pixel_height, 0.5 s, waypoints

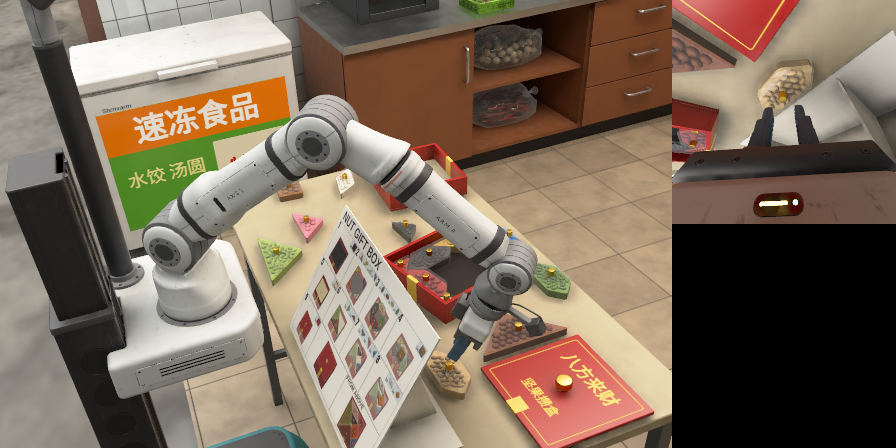R 140 898 932, -36 92 18, -43 1 -90, 27. Base. Camera 983, -5 55 84, 100 9 0

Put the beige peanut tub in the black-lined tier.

R448360044500500500500 B500500500
